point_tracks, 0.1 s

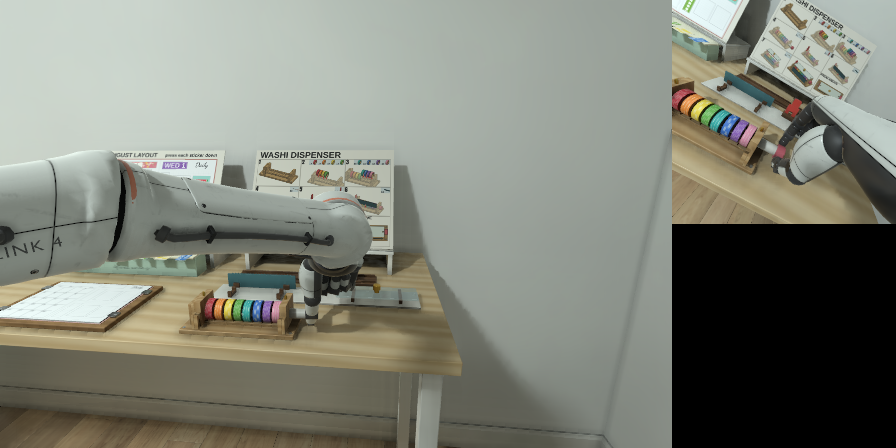R -46 171 715, -14 88 45, 8 -44 89, 11, tips 22 44 176, 23 88 177, 9 63 89, -14 60 80, -31 59 73. Base. Camera 1169, -1 -97 -25
0: (319.5, 258.0, 0.661)
1: (311.4, 313.0, 0.701)
2: (313.4, 303.0, 0.728)
3: (0.022, 0.044, 0.176)
4: (0.023, 0.088, 0.177)
5: (0.009, 0.063, 0.089)
6: (-0.014, 0.060, 0.080)
7: (-0.031, 0.059, 0.073)
base: (0.000, 0.000, 0.000)

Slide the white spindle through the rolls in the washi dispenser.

0: (318.8, 257.8, 0.661)
1: (311.1, 311.1, 0.706)
2: (312.4, 304.6, 0.723)
3: (0.023, 0.057, 0.172)
4: (0.024, 0.076, 0.174)
5: (0.009, 0.064, 0.089)
6: (-0.015, 0.060, 0.080)
7: (-0.031, 0.060, 0.072)
